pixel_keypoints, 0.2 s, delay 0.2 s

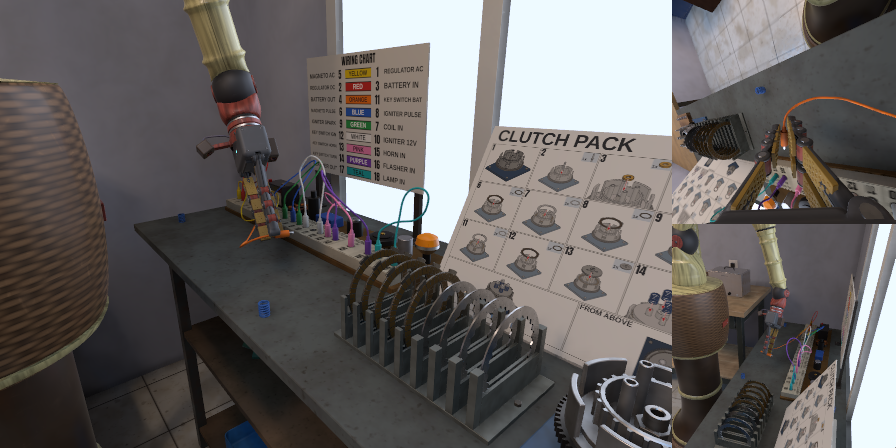R -115 6 731, 28 94 -17, -33 26 91, 11. Camera 330, -3 -95 -31

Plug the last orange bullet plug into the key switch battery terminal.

R390416528428484530421495501
